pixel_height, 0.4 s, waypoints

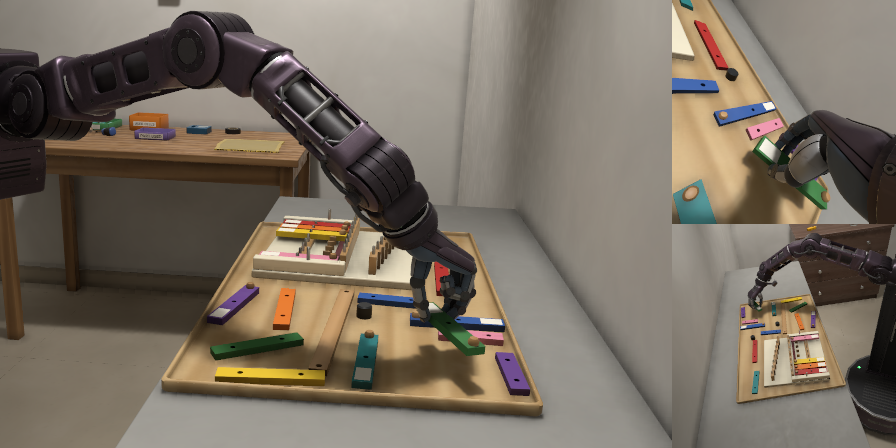R 138 336 811, 0 100 0, 93 0 36, 19, tips 13 23 105, 20 54 106, 5 54 106, -8 34 52, -18 33 47. Base. Camera 401, 1 27 96, 100 -4 0

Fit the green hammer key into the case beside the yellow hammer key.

R393254105502471501485t501512497i500494498m500493498r500500498l500500498 B500500500
